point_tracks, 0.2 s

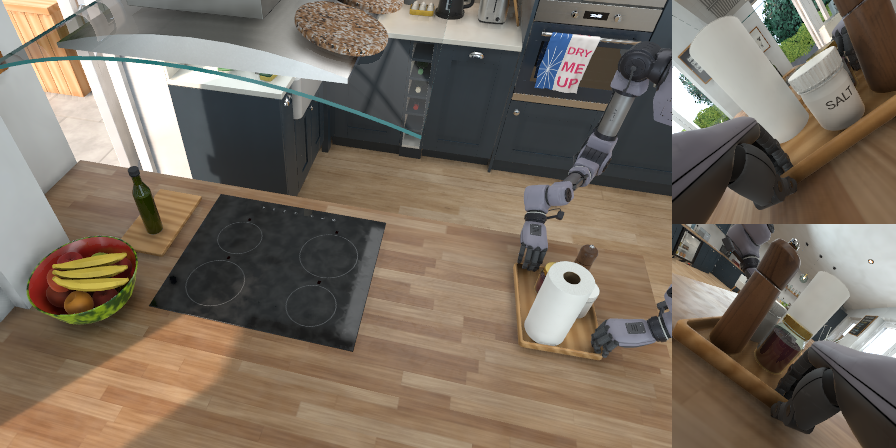R 621 133 1536, -9 90 42, -19 40 -90, 4, tips 15 34 125, 21 53 126, 5 54 125, -11 55 121, -29 50 109. L 726 328 1337, -26 66 70, 95 31 6, 4, tips 16 -35 124, 21 -54 125, 5 -55 125, -12 -56 122, -29 -50 109. Base. Camera 1192, 0 -71 -70
0: (541.7, 231.2, 1.485)
1: (530.9, 263.3, 1.547)
2: (532.2, 267.0, 1.525)
3: (0.015, 0.034, 0.125)
4: (0.021, 0.053, 0.126)
5: (0.005, 0.054, 0.125)
6: (-0.011, 0.055, 0.121)
7: (-0.029, 0.050, 0.109)
10: (628.9, 319.7, 1.253)
11: (603.0, 343.7, 1.338)
12: (595.0, 341.1, 1.336)
13: (0.016, -0.035, 0.124)
14: (0.021, -0.054, 0.125)
15: (0.005, -0.055, 0.125)
16: (-0.012, -0.056, 0.122)
17: (-0.029, -0.050, 0.109)
base: (0.000, 0.000, 0.000)

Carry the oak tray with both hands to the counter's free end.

0: (541.6, 231.1, 1.485)
1: (530.7, 263.2, 1.547)
2: (532.2, 267.1, 1.524)
3: (0.015, 0.034, 0.124)
4: (0.021, 0.055, 0.126)
5: (0.005, 0.055, 0.125)
6: (-0.011, 0.056, 0.121)
7: (-0.029, 0.052, 0.109)
10: (629.0, 319.8, 1.252)
11: (603.3, 343.9, 1.337)
12: (594.8, 341.2, 1.336)
14: (0.021, -0.056, 0.125)
15: (0.005, -0.056, 0.125)
16: (-0.012, -0.057, 0.121)
17: (-0.029, -0.052, 0.109)
